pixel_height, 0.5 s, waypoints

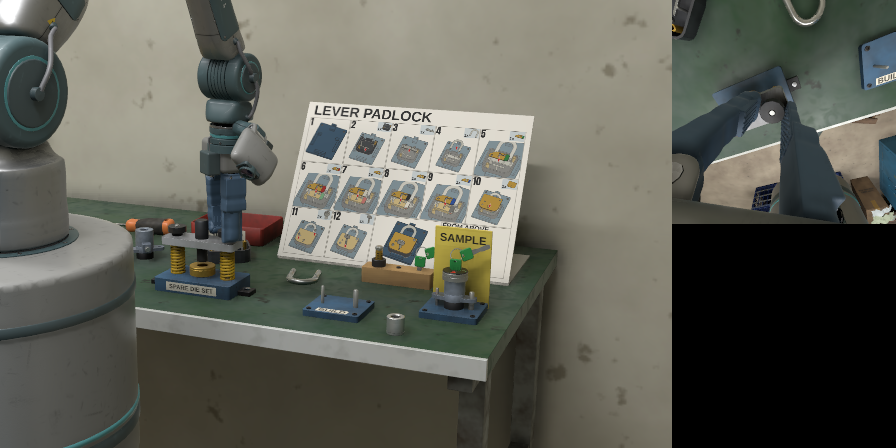R -161 418 1571, -1 100 0, 52 0 -86, 30. Base. Camera 518, 0 25 97, 100 -1 0

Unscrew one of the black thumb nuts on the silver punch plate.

R222233101500598499505 B500500500
